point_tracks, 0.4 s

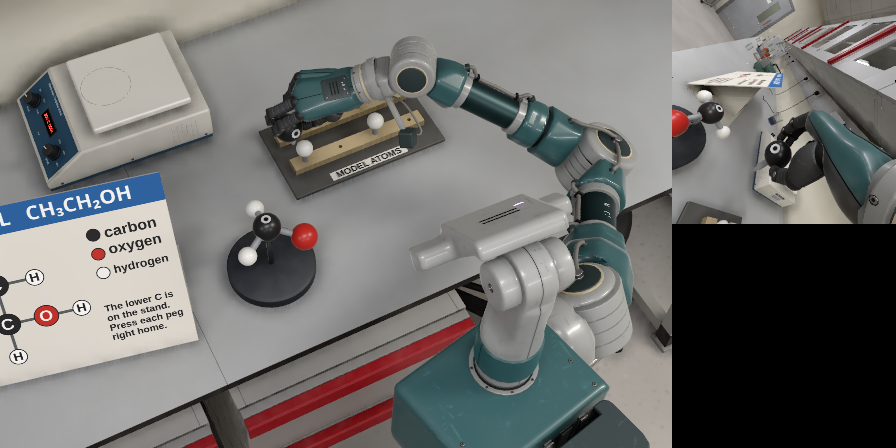R -69 -155 1656, -50 26 82, -84 9 -54, 38, tips 15 19 124, 24 73 126, 6 72 125, -10 42 57, -21 41 52. Camera 1528, -1 -56 -83
0: (328.9, 96.0, 1.557)
1: (306.6, 123.0, 1.671)
2: (274.6, 124.5, 1.640)
3: (0.015, 0.019, 0.124)
4: (0.024, 0.073, 0.126)
5: (0.006, 0.072, 0.125)
6: (-0.010, 0.042, 0.057)
7: (-0.021, 0.041, 0.052)

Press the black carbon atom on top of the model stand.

0: (311.3, 121.2, 1.523)
1: (281.0, 165.1, 1.619)
2: (262.6, 173.3, 1.587)
3: (0.016, 0.027, 0.122)
4: (0.023, 0.070, 0.125)
5: (0.006, 0.068, 0.124)
